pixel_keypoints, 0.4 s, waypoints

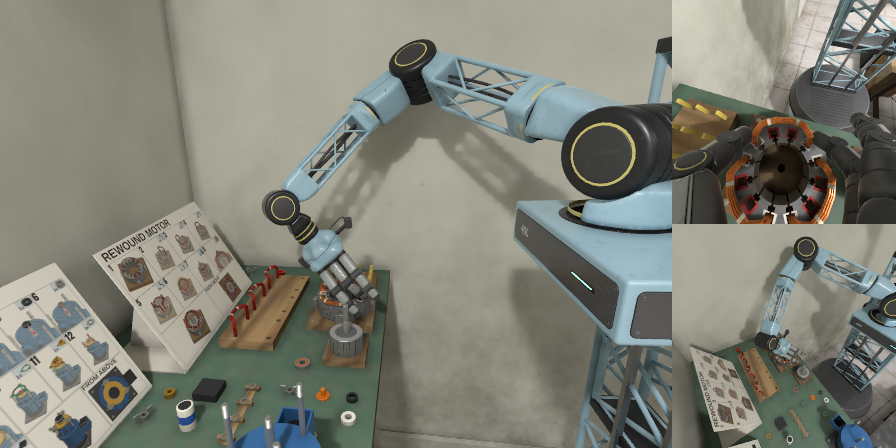R 56 151 1002, 67 69 27, 8 30 -95, 77, tips 0 -53 176, 30 95 177, 0 47 178, -30 95 176. Base. Camera 1292, -4 -95 -30

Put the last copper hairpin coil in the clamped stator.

R489542501518576504524604497t500499500m500501500 B500500500
